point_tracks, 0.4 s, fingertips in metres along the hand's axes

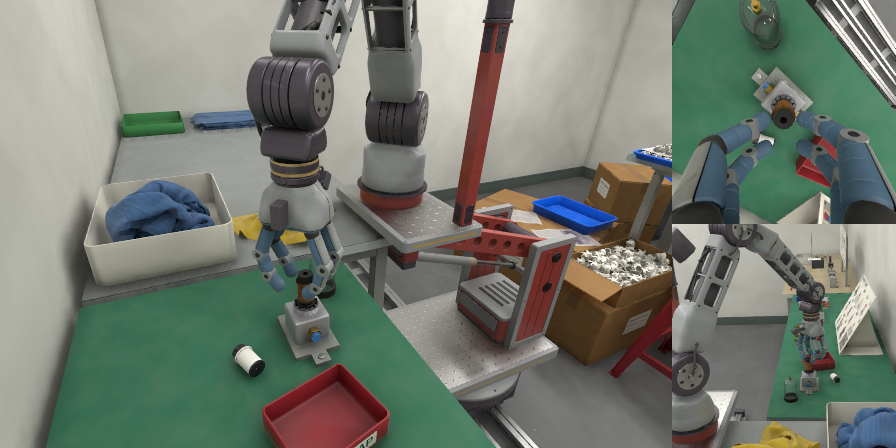R -52 77 545, -1 89 45, 92 18 -34, 28, tips 18 -22 147, 18 22 146, -18 22 146, -18 -22 147. Camera 433, 1 -89 -45
0: (295.3, 199.7, 0.490)
1: (283.7, 273.7, 0.553)
2: (313.8, 281.5, 0.536)
3 thumb: (0.018, -0.022, 0.147)
4 index: (0.018, 0.022, 0.146)
5 middle: (-0.018, 0.022, 0.146)
6 ring: (-0.018, -0.022, 0.147)

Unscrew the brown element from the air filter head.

0: (288.7, 195.7, 0.502)
1: (290.7, 263.1, 0.578)
2: (293.7, 281.6, 0.536)
6 ring: (-0.018, -0.021, 0.146)
